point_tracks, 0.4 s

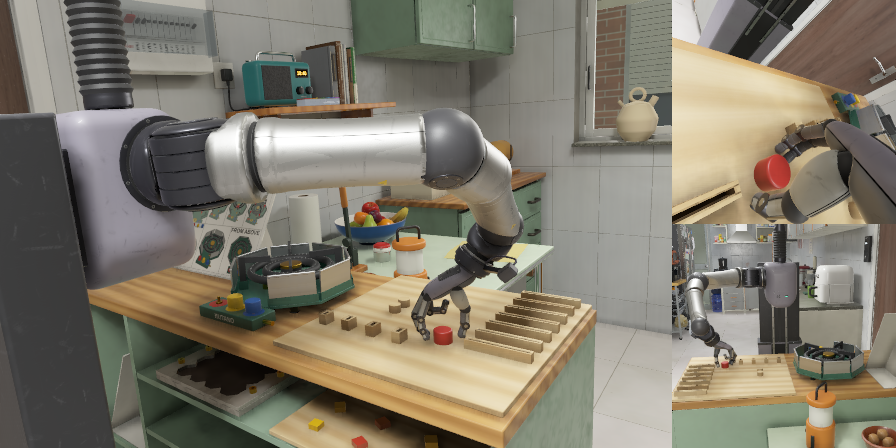R 180 181 863, 8 98 20, -98 5 17, 45, tips 13 10 104, 20 68 105, 5 67 105, -8 34 55. Base. Camera 390, -8 -98 -20
0: (439.6, 262.1, 0.840)
1: (462.2, 330.8, 0.858)
2: (422.9, 331.1, 0.869)
3: (0.013, 0.010, 0.104)
4: (0.020, 0.068, 0.105)
5: (0.005, 0.067, 0.105)
6: (-0.008, 0.034, 0.055)
base: (0.000, 0.000, 0.000)

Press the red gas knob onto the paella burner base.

0: (439.6, 262.5, 0.839)
1: (455.0, 331.2, 0.860)
2: (430.0, 331.4, 0.867)
3: (0.013, 0.023, 0.104)
4: (0.020, 0.055, 0.105)
5: (0.005, 0.055, 0.105)
